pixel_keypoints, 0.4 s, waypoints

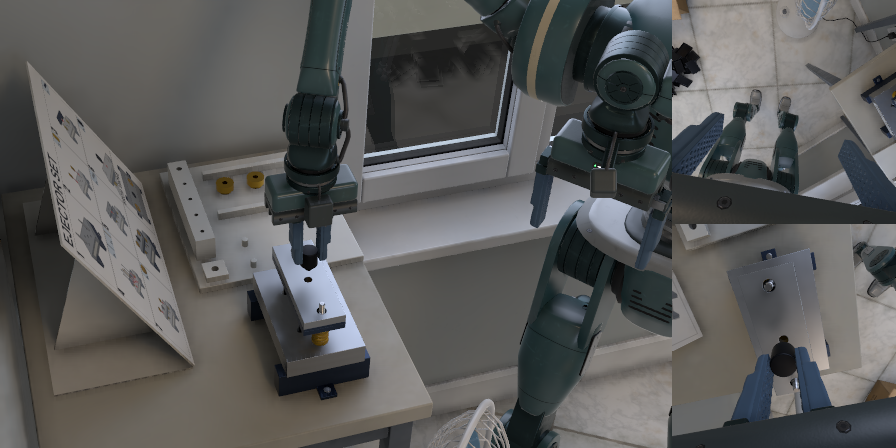R -35 36 1484, -4 77 64, 95 -16 25, 22. L 274 11 1207, -4 76 65, -85 -37 38, 110. Base. Camera 1171, 4 -76 -65

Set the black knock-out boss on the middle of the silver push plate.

R474439502464547505479543501 L773383500 B500500500
